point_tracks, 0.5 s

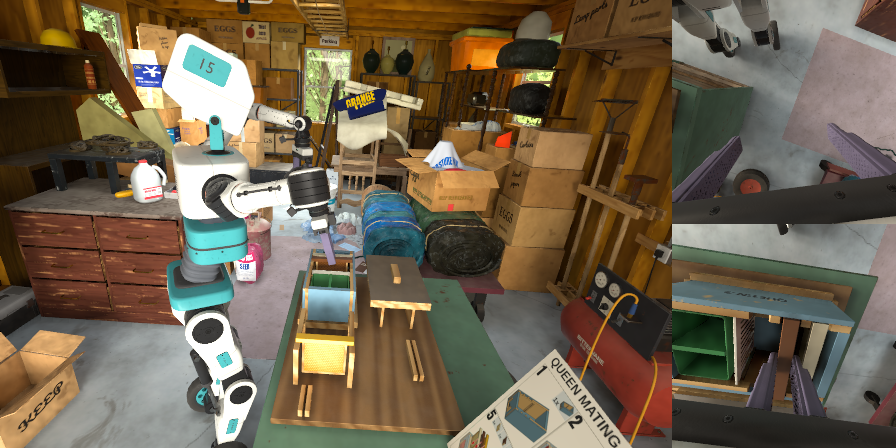R -14 116 1172, 23 91 36, 4 -37 93, 19. L -150 -173 1542, -5 93 37, -44 -36 83, 128. Base. Camera 689, 5 -93 -37
0: (322.0, 225.3, 1.129)
1: (330.5, 260.6, 1.153)
2: (331.0, 255.1, 1.190)
10: (301.1, 156.1, 1.497)
11: (294.9, 179.1, 1.603)
12: (307.0, 188.1, 1.481)
base: (0.000, 0.000, 0.000)

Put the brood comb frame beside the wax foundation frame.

0: (323.5, 227.7, 1.132)
1: (330.6, 264.2, 1.150)
2: (331.4, 256.5, 1.200)
10: (301.2, 156.1, 1.497)
11: (295.0, 179.1, 1.603)
12: (307.1, 188.1, 1.481)
